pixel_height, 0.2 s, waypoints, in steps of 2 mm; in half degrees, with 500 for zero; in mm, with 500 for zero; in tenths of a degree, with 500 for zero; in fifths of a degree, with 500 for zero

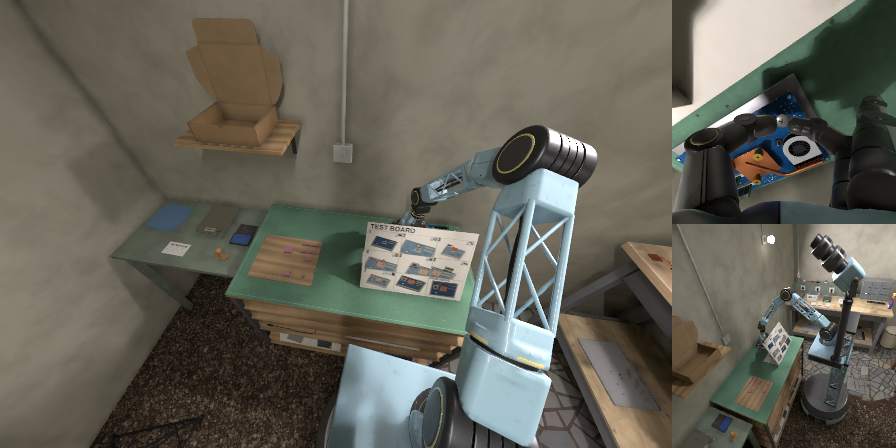R 350 868 684, -2 100 1, -74 -2 68, 12, tips 0 -21 157, 30 107 171, 0 15 160, -30 111 168. Base. Head 15 48. Camera 1740, 0 74 67, 100 0 0

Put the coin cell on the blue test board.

R410239434500481500488t500503498i500505496m500495498r500501500 B500500500
